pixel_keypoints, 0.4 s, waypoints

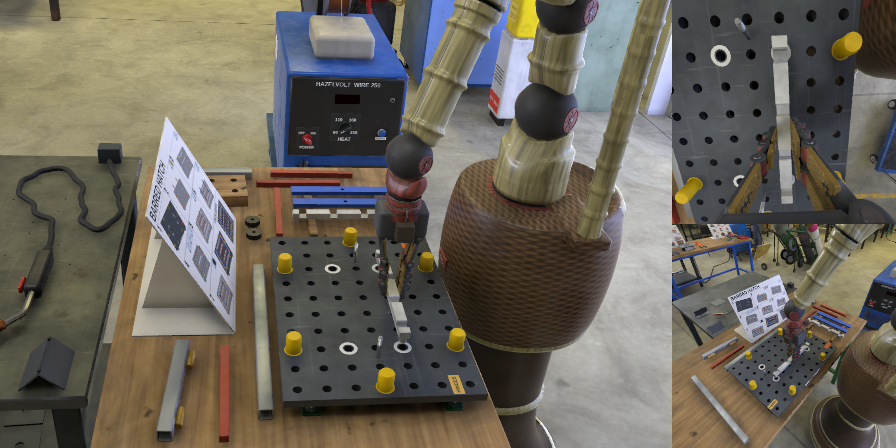R 109 118 1434, -7 85 53, 99 0 13, 19. Base. Camera 933, 7 -85 -52

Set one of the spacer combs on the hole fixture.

R562523508550600508560600506 B500500500
